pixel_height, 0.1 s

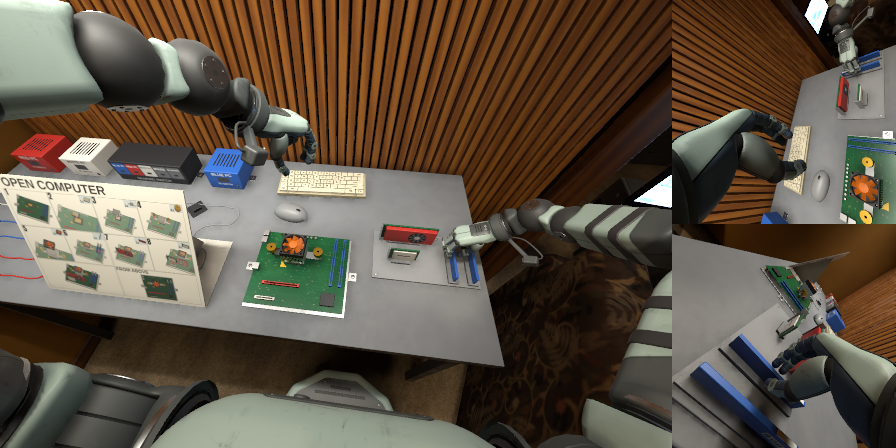R 312 607 337, -10 99 1, -99 -10 11, 15, tips 13 25 105, 20 52 106, 5 52 105, -9 34 55. L -70 308 348, 1 100 4, -71 4 -70, 32, tips 13 -17 104, 20 -62 105, 5 -62 105, -8 -34 55. Base. Head 7 54. Camera 650, 0 81 58, 100 0 0

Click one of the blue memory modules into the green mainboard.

R453253039500500500491t500504500i500494500m500495500r500500500 L295162342500500500499t500500500i500499500m499499499r500500500 B500500500
